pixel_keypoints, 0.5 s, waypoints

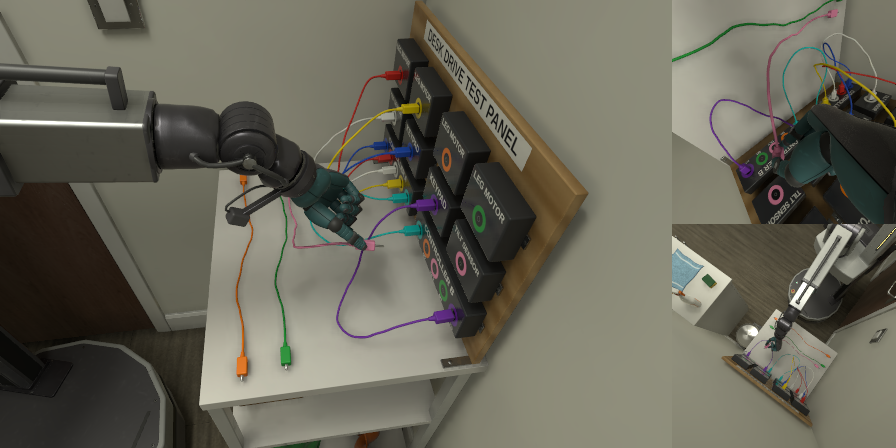R 34 25 608, 72 69 10, 5 -19 98, 0, tips 15 35 122, 16 62 122, 7 32 70, -8 28 64, -17 31 57. Base. Camera 644, 2 -69 -72

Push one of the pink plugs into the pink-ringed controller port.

R508496591565559617561554613t502514495i501487496m500500500r500500498l501500501 B500500500
